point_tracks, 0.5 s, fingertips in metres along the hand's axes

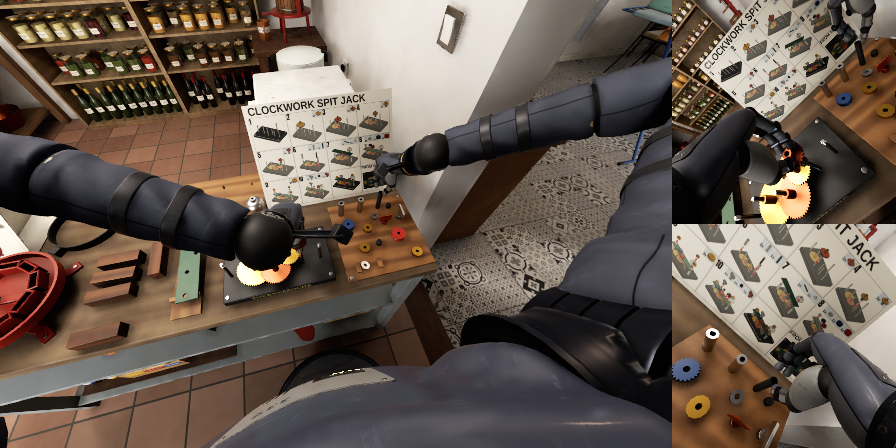R 133 -106 667, -1 55 83, -41 -77 50, 18, tips 15 30 124, 24 64 125, 6 64 125, -10 40 66, -22 39 59. L -87 32 515, -2 52 86, 6 86 -51, 6, tips 15 -36 124, 24 -57 125, 6 -57 125, -10 -42 56, -22 -42 51. Base. Camera 1405, 0 -58 -82
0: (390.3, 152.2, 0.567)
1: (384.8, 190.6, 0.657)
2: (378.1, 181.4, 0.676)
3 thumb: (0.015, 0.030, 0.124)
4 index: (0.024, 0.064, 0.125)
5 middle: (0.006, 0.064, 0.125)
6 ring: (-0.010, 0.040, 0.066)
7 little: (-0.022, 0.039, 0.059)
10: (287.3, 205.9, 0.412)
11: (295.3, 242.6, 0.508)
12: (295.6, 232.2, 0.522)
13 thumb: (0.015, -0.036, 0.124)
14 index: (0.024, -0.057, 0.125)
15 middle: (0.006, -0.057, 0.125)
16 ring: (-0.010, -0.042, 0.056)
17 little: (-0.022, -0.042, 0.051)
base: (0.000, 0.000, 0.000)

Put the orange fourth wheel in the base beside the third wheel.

0: (390.2, 152.1, 0.567)
1: (384.8, 190.5, 0.657)
2: (378.0, 181.4, 0.676)
4 index: (0.023, 0.063, 0.125)
7 little: (-0.021, 0.039, 0.059)
10: (289.1, 211.7, 0.425)
11: (296.6, 245.3, 0.523)
12: (296.8, 237.4, 0.533)
13 thumb: (0.015, -0.050, 0.119)
14 index: (0.022, -0.050, 0.123)
15 middle: (0.006, -0.049, 0.121)
